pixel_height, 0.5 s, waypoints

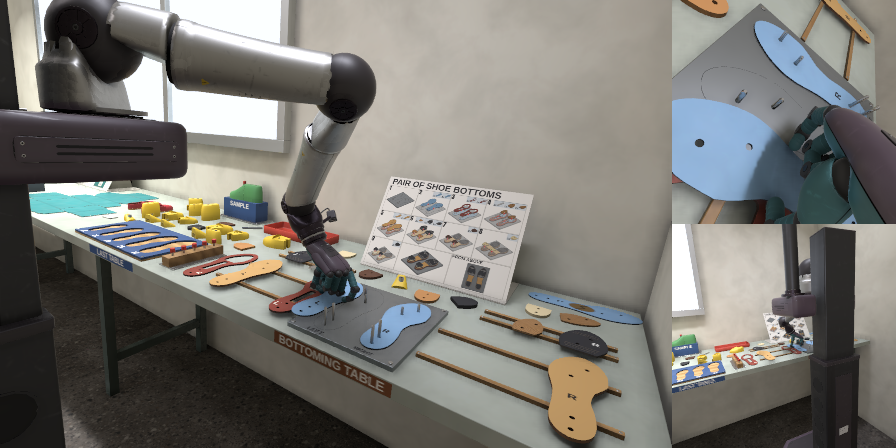R 18 366 811, -3 100 2, 81 4 -58, 32, tips 16 14 109, 15 80 109, 6 44 65, -10 41 58, -21 40 53. Base. Camera 378, 2 23 97, 100 -7 0

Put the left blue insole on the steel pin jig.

R332290030500500500485t500506499i501493498m500501498r500501499l500500500 B500500500
